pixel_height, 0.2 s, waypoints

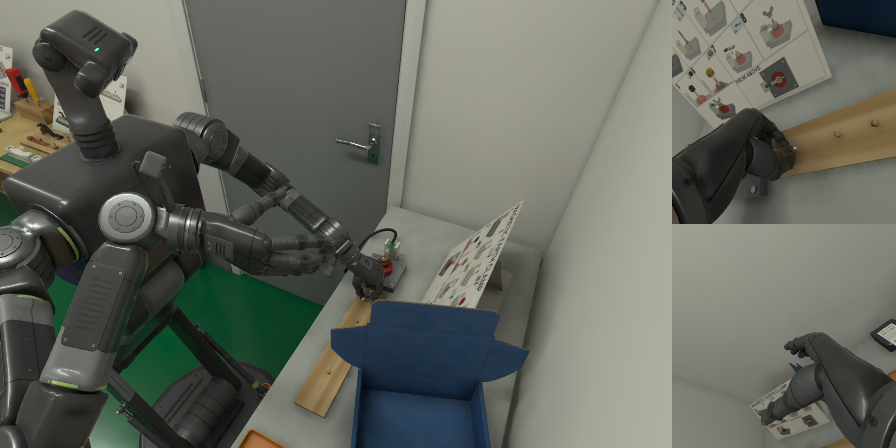R -49 397 468, 77 13 63, 61 14 -78, 96, tips 15 -12 123, 21 106 124, 4 106 125, -13 107 122, -28 104 102. L 88 937 772, 0 100 0, -98 0 21, 5, tips 15 -32 124, 15 -60 125, 7 -45 63, -10 -42 56, -22 -41 51. Base. Camera 962, 0 66 75, 100 0 0

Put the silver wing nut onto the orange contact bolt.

R301218565t500500500 L367291041500500500495t502486495i502514495m500500499r500499499l500499499 B500500500
